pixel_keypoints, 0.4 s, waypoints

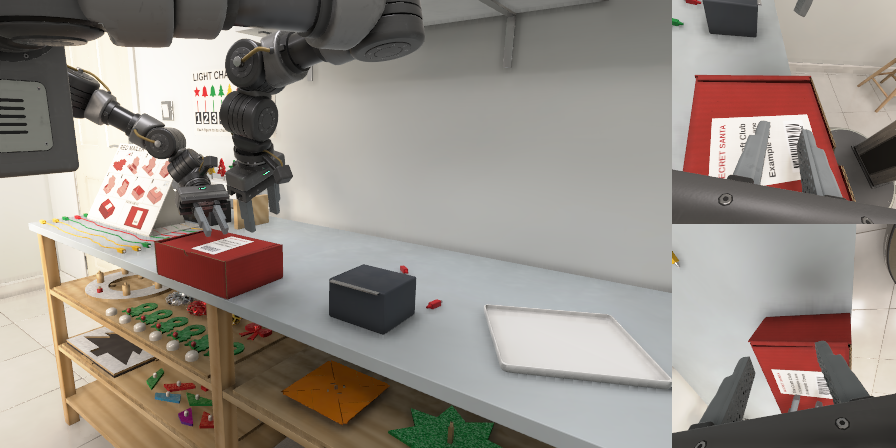R -144 -15 866, 0 79 61, -57 51 -65, 60. L -266 11 983, 47 71 -52, -81 13 -57, 28. Base. Camera 1149, 1 -97 -22

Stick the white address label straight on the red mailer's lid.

R454397487483465475459499476 L362466501368524501389519501 B500500500
